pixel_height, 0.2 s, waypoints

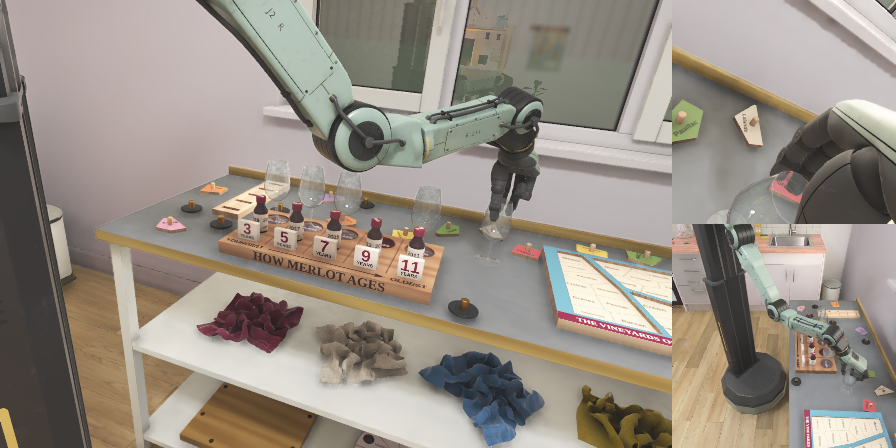R 404 303 905, 0 100 0, 64 0 77, 46, tips 19 20 149, 31 85 150, 8 85 150, -13 49 75. Base. Camera 436, 3 38 93, 100 -8 0

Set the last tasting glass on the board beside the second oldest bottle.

R500206140500500500485t501519497i499489498m500490497r500500497 B500500500
